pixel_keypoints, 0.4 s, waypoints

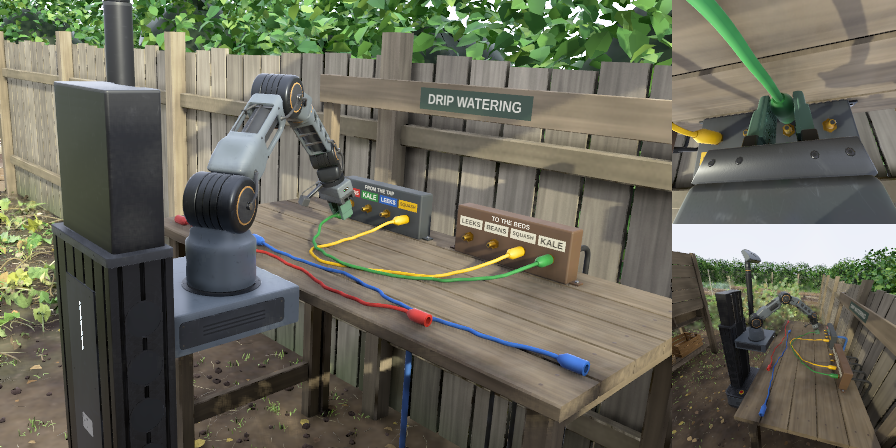R 18 -34 1845, 27 82 51, -67 -22 71, 24. Base. Camera 484, 4 -97 -25

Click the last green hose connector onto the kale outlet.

R501424504515478508509476500 B500500500
